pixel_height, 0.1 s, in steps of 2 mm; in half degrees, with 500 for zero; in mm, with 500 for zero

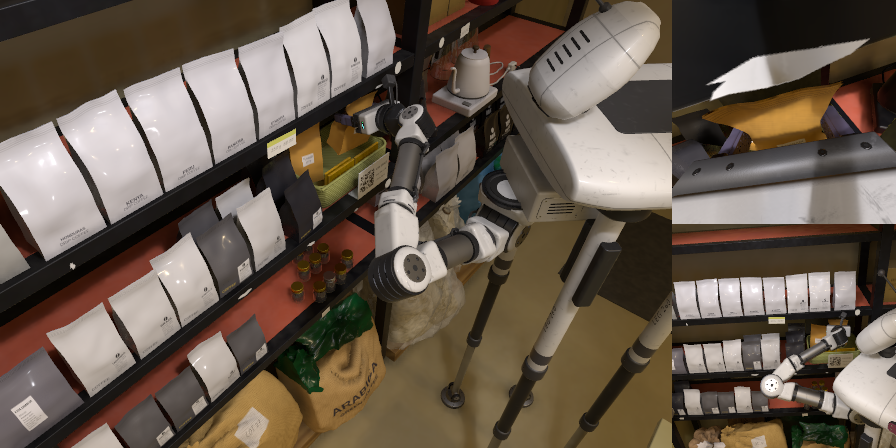R 44 677 1114, -60 32 73, 77 1 63, 77. Camera 1954, 0 69 72, 100 0 0

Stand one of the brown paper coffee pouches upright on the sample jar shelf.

R355120640499506499499
